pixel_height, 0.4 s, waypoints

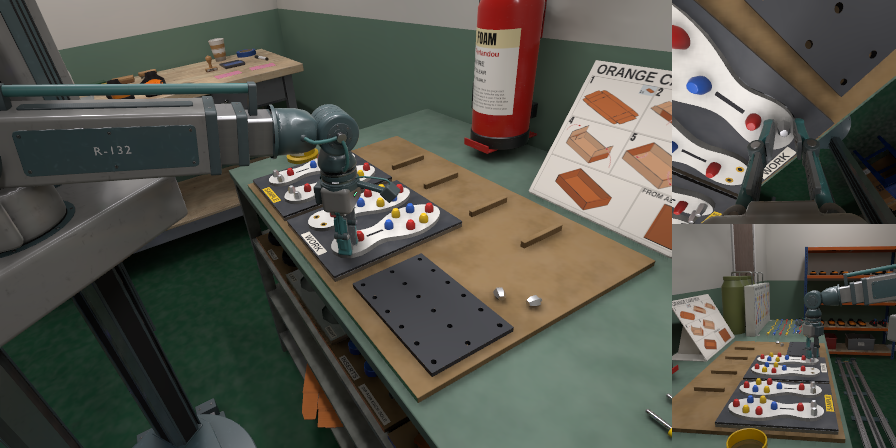R -36 472 665, 0 100 0, -34 0 -94, 23. Base. Camera 525, -7 54 84, 99 12 0

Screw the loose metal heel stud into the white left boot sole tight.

R347241054500500500477 B500500500
